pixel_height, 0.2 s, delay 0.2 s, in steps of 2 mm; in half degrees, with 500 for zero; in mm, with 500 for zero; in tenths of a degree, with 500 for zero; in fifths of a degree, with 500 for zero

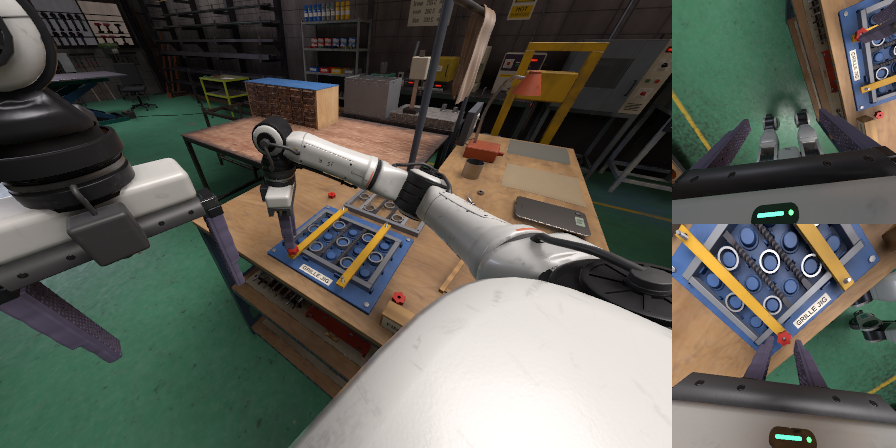R -118 396 431, 0 100 0, 6 0 -100, 38. L -190 251 149, 0 100 0, 73 0 68, 128. Base. Head -43 39. Camera 1344, 0 63 78, 100 0 0

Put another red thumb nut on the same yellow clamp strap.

R290237474 L180305546 B508500518
